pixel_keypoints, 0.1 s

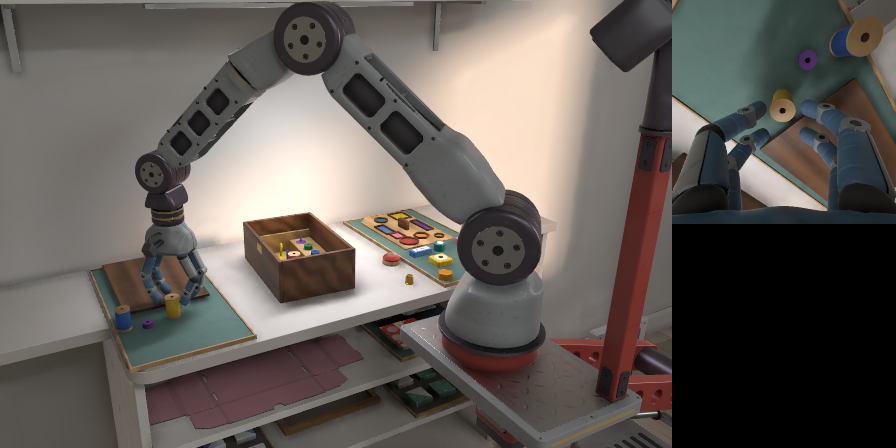R -316 135 1213, 0 94 35, -98 -7 19, 37, tips 18 -26 147, 18 26 147, -18 26 147, -18 -26 147. Base. Camera 601, 0 -94 -35

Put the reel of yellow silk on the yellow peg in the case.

R334518501355605500325600501t500500500i500499500m500500500r500500500
